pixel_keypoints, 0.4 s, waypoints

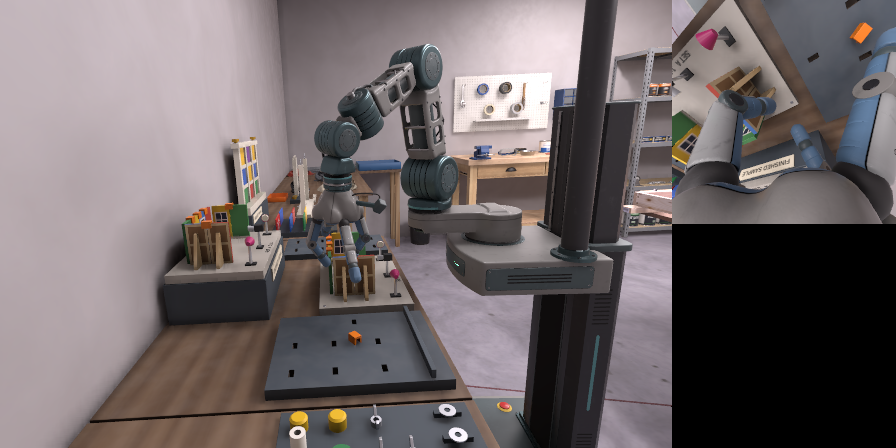R 6 75 848, 2 94 34, -97 10 -24, 36, tips 0 -27 157, 124 0 139, 0 27 157, -124 0 139. Base. Camera 402, -5 -97 -24

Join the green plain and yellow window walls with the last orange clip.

R515548359529630361505642339i500500499m500500500r500500499 B500500500
